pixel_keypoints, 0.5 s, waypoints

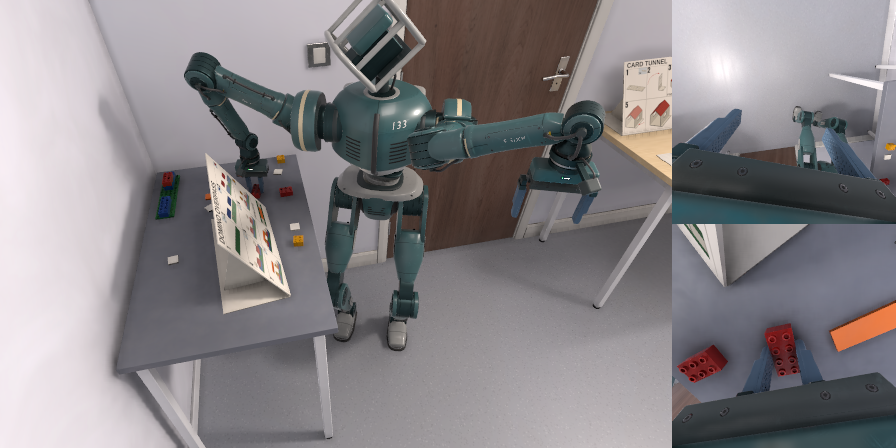R -298 -130 1539, 3 74 67, -100 0 4, 30. L 437 -22 857, 3 74 67, -98 -11 16, 110. Base. Camera 947, -3 -74 -67

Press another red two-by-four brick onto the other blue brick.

R394394492403435493397435491
